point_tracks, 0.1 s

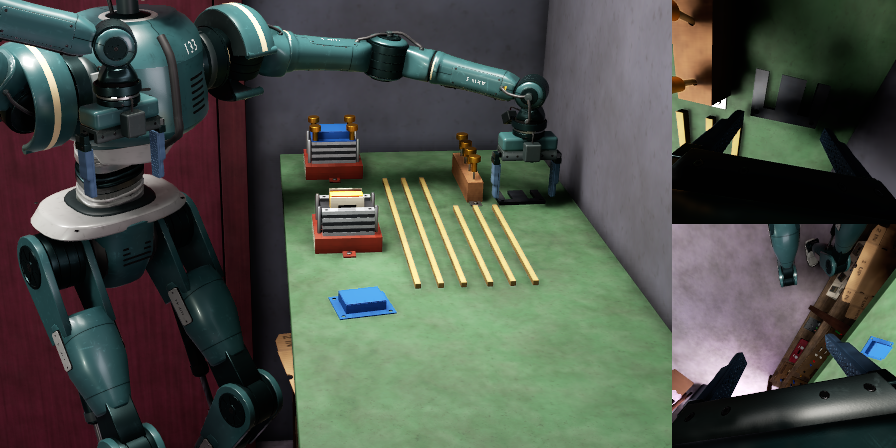R -320 -69 1616, 0 92 39, 72 -27 64, 110. L 385 -68 2182, -1 92 39, 100 -3 9, 106. Base. Camera 1623, 0 -92 -39
0: (117.7, 101.3, 1.569)
1: (86.8, 188.4, 1.575)
2: (159.3, 167.3, 1.658)
10: (527.3, 133.8, 2.135)
11: (553.0, 188.9, 2.187)
12: (492.5, 190.6, 2.176)
base: (0.000, 0.000, 0.000)

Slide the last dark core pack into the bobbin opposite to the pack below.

0: (117.9, 101.1, 1.569)
1: (87.0, 188.2, 1.575)
2: (159.5, 167.1, 1.658)
10: (527.0, 139.8, 2.138)
11: (552.6, 194.5, 2.191)
12: (492.2, 196.3, 2.180)
